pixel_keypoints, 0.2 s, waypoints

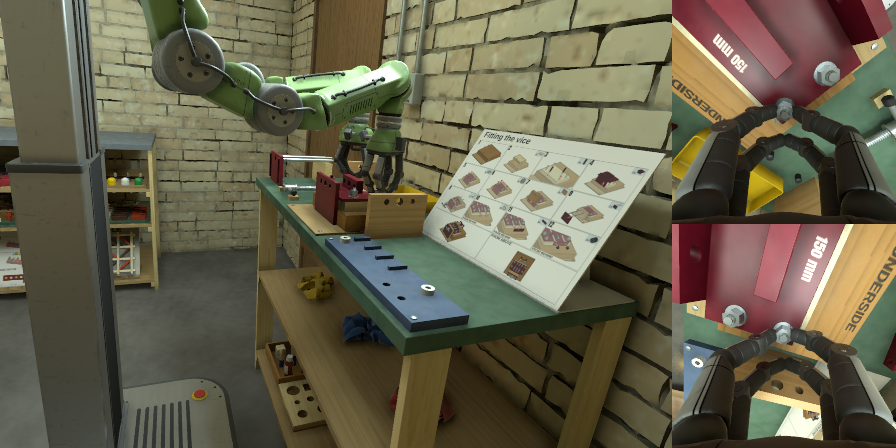R 111 -84 1006, -8 95 29, 74 -14 66, 11, tips 19 -14 147, 18 13 146, -18 6 143, -18 -4 143. L 49 -139 1177, -8 95 29, -93 -18 33, 11, tips 18 14 146, 18 -13 146, -18 -4 143, -18 6 143. Base. Camera 1153, 8 -95 -29

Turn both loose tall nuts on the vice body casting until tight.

R544374496534447506543448484t500516493i500476488m500487494r500512494 L524364491518427495521429488t500480490i500531483m500521488r500480488 B500500501
